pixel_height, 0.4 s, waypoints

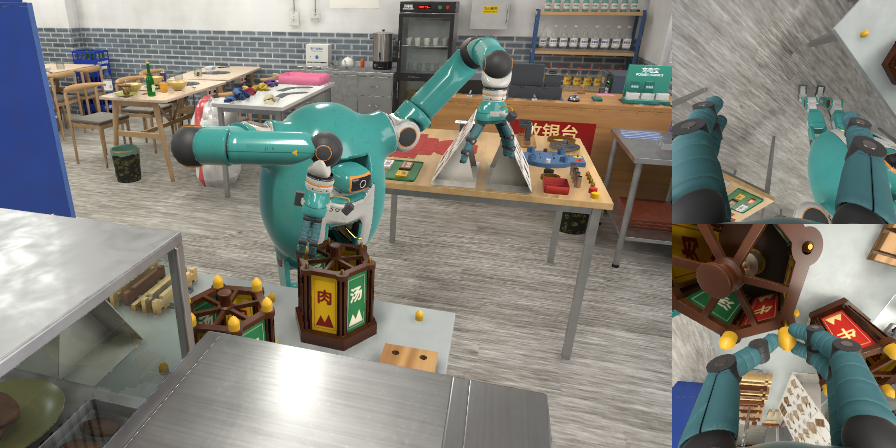R -63 519 1073, -18 98 -1, -4 -2 -100, 9, tips 0 -13 144, 12 13 146, -12 14 146. L 408 386 1386, 0 100 0, -92 0 -39, 126, tips 0 75 145, 12 -74 147, -12 -74 147. Base. Camera 756, 0 39 92, 100 0 0

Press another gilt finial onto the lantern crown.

R306253226500500500491t500521489i500482492m500480492 L486154370 B500500500
